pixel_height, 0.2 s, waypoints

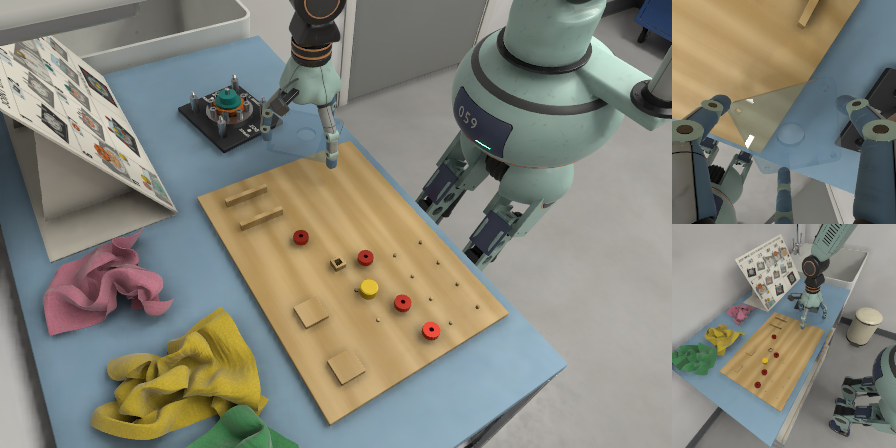R -14 547 649, -1 100 0, -53 -1 85, 126, tips 0 -73 147, 61 35 147, -61 35 147. Base. Camera 606, 4 77 64, 100 -6 0

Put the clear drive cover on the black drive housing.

R303116090500500500485t500509502i489492502m510492502 B500500500
